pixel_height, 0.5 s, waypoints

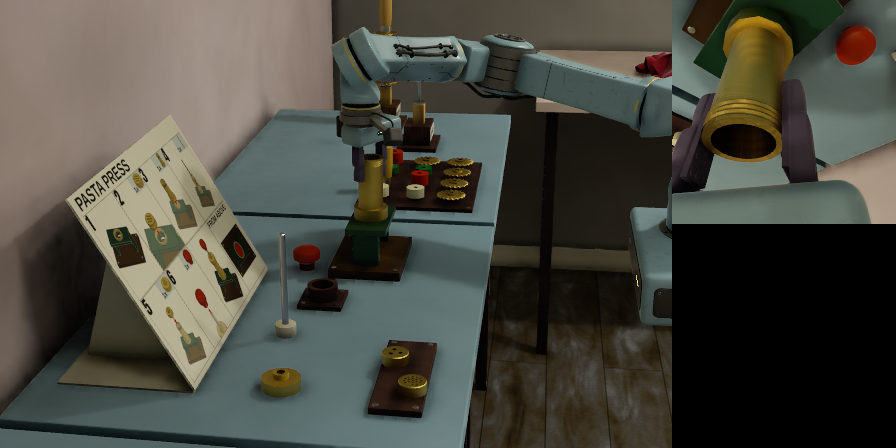R 31 564 1778, 0 100 0, -71 0 -71, 41. Camera 727, -1 34 94, 100 2 0

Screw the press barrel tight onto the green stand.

R358170161499629499490
